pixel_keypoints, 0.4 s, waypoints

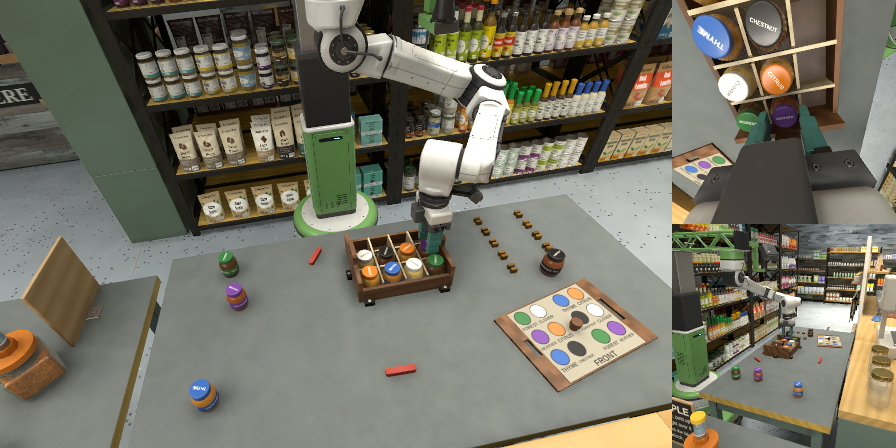R 222 41 859, 7 75 66, -17 -64 75, 42. Base. Camera 689, -7 -75 -66

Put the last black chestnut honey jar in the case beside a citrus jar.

R621431438619513436606481451
